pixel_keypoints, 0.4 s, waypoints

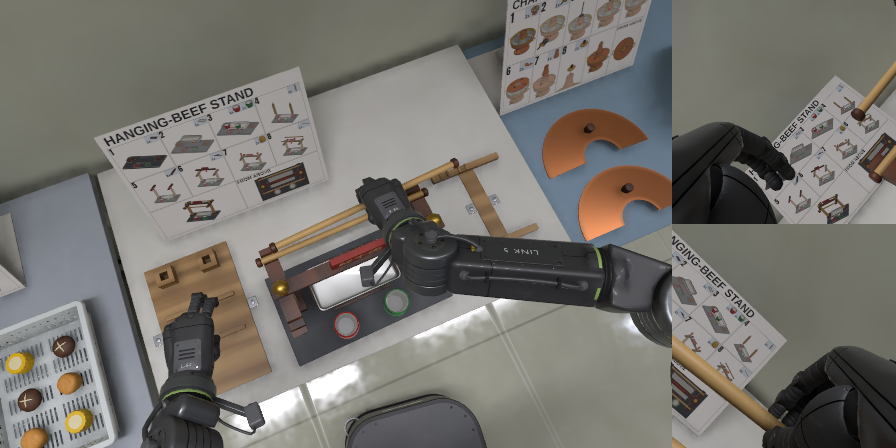R 53 -31 754, -10 3 99, -39 -92 -1, 7, tips 12 32 105, 17 51 106, 3 52 106, -8 34 56, -18 33 50. L -181 144 662, -6 -6 100, 15 99 7, 40, tips 12 -13 104, 20 -65 105, 5 -66 105, -8 -33 56, -18 -33 50. Base. Camera 1047, 0 -28 -96

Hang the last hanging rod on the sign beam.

R545463499532480499528463499t500519492i500492497m501493498r500500500l500500500 L355687499380677500373614499t501501500i500500500m500500500r500500500l500500500 B403511499
